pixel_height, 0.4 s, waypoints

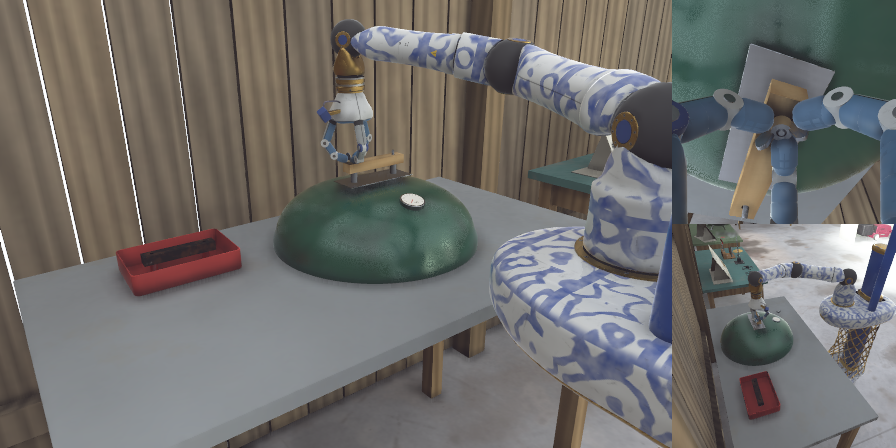R 26 289 1128, 0 100 0, -38 0 93, 16, tips 0 -16 132, 15 7 133, -13 8 133. Base. Camera 481, -1 36 93, 100 3 0

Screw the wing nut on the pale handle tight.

R351161192501604500484t500504497i492497495m507496495 B500500500
